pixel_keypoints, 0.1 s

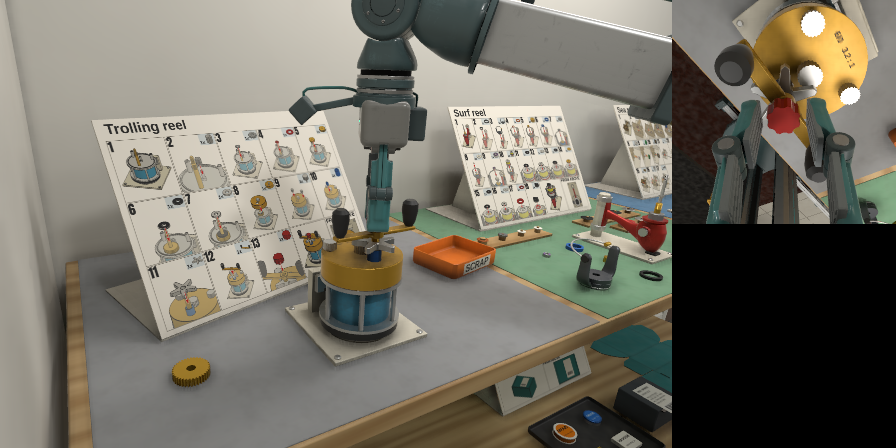R 50 -13 549, -3 95 32, 1 -32 95, 34. Base. Camera 336, 3 -95 -32

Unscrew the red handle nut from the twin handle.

R546332500540489517539476484
